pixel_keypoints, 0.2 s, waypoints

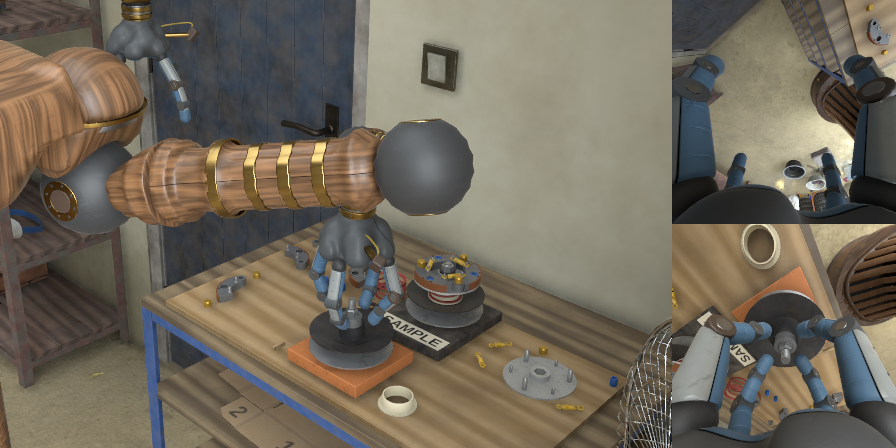R 30 144 1513, -2 90 43, -87 -23 43, 54, tips 0 -37 178, 37 -1 178, 0 37 178, -37 -1 178. L -400 -247 1862, -3 90 43, 87 24 -44, 195, tips 0 110 179, 110 0 179, 0 -110 179, -110 0 179. Camera 900, 2 -90 -43

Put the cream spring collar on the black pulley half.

R527510478547616479503599478t500496501i503500501m500503501r496500501 L304236500348335500269308500
